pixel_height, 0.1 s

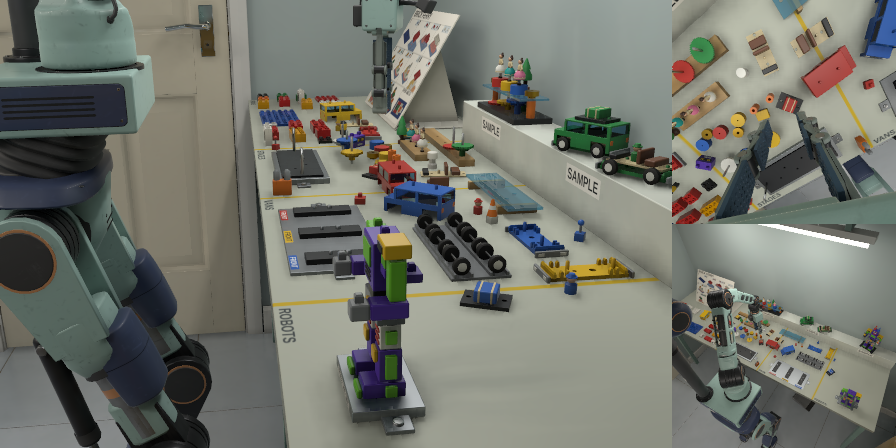R 81 209 1341, -1 100 -1, -21 -1 -98, 39. Base. Camera 349, 0 32 95, 100 1 0

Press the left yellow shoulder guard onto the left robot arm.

R381109112501492500500 B500500500
